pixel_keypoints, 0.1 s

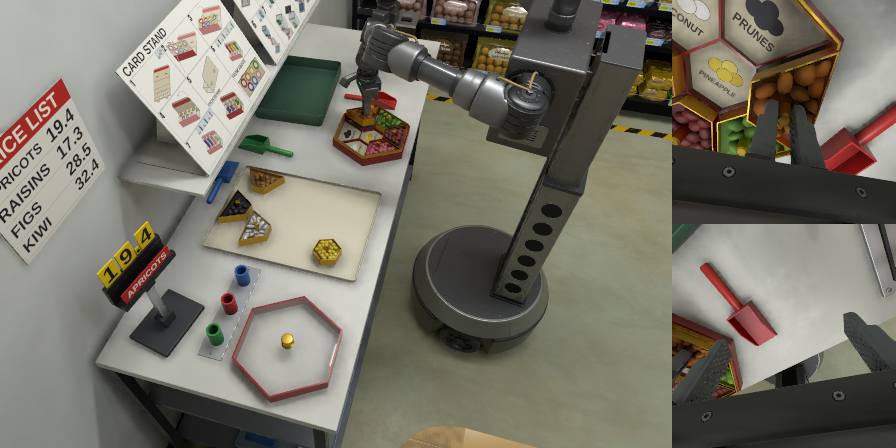R 168 -652 1788, 0 63 78, 56 -64 52, 110. L 104 -398 1748, 1 63 78, -22 -76 61, 13. Base. Camera 1186, -1 -63 -78

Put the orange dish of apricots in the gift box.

R549175500 L530289507528329505529334509 B500500500
